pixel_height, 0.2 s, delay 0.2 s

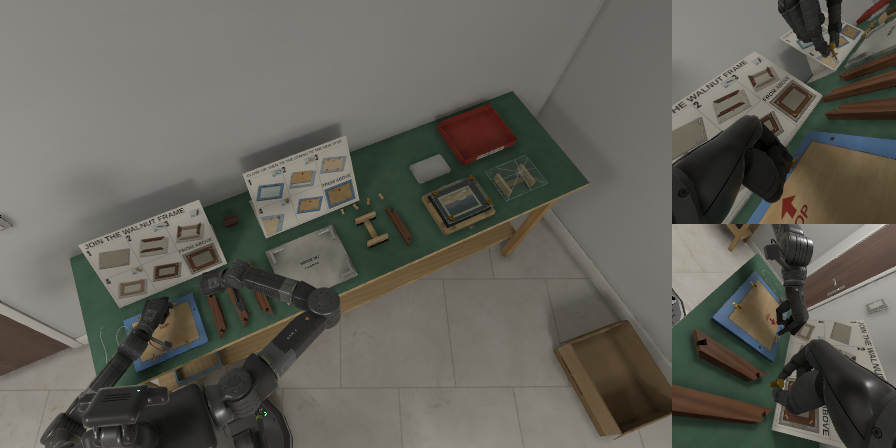R -399 1576 558, -8 95 30, -97 0 -26, 4, tips 15 33 124, 16 58 126, 6 45 63, -10 43 56, -22 42 51. L -578 1662 518, 10 90 43, -20 44 -88, 0, tips 21 -44 80, 17 -48 125, 6 -44 74, -10 -40 66, -22 -39 60. Base. Camera 1709, 1 89 46, 100 -1 0

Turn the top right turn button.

R215288132500500500496t501514496i503485495m500500500r500500500l500500500 L167300032502500499500t500499500i500501500m500500500r500500500l500500501
